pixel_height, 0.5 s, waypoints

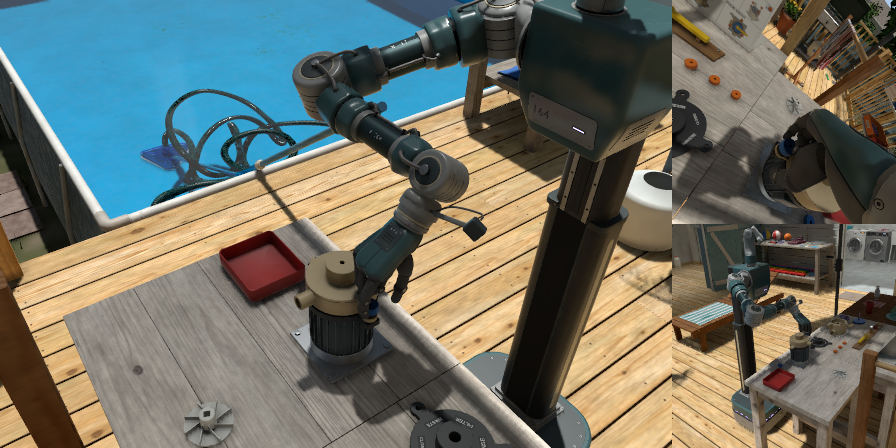R 76 691 674, 0 100 -1, -83 -1 -56, 27, tips 14 21 124, 14 83 126, 6 43 74, -10 40 66, -21 39 59. Base. Camera 856, 0 62 79, 100 0 0

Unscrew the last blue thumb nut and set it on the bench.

R369304164500515500496t500500500i501489499m500500500r500500500l500500500 B500500501
